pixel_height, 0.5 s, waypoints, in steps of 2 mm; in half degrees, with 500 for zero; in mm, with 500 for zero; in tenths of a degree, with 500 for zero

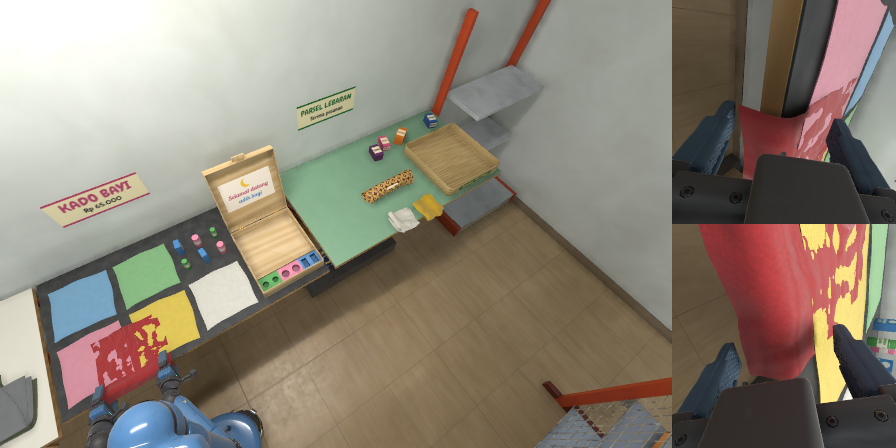R -640 1533 266, -44 56 70, -29 -83 47, 90. L -841 1523 130, -44 56 70, -30 -83 48, 90. Base. Camera 2323, 4 84 54, 100 -5 0

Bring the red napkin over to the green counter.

R167361399500500499475 L106396402501500500474 B500500500
